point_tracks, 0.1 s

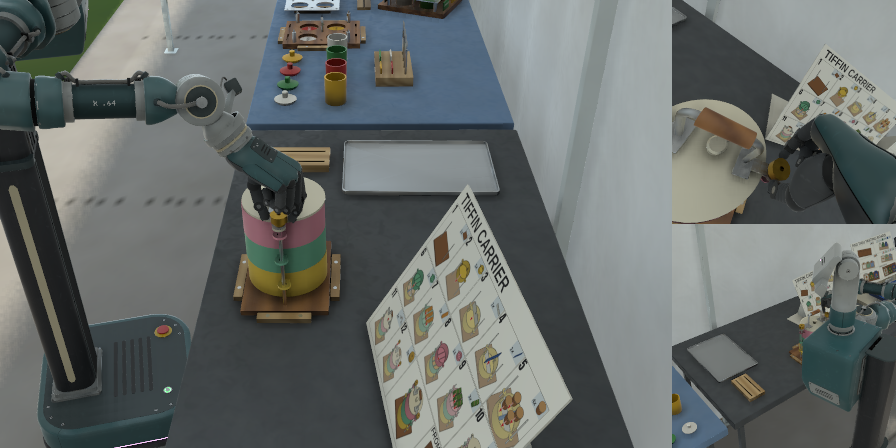R -89 -17 1184, 1 82 58, 98 10 -15, 17, tips 14 24 125, 16 67 126, 6 45 69, -10 42 61, -21 41 56. Base. Camera 867, -1 -82 -58
0: (274.0, 145.3, 1.115)
1: (266.9, 211.3, 1.187)
2: (289.8, 213.5, 1.181)
3: (0.014, 0.024, 0.125)
4: (0.016, 0.067, 0.126)
5: (0.006, 0.045, 0.069)
6: (-0.010, 0.042, 0.061)
7: (-0.021, 0.041, 0.056)
base: (0.000, 0.000, 0.000)

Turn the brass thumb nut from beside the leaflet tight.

0: (274.0, 145.6, 1.114)
1: (267.7, 211.6, 1.186)
2: (289.1, 213.7, 1.181)
3: (0.002, 0.027, 0.125)
4: (0.027, 0.065, 0.126)
7: (-0.022, 0.041, 0.055)
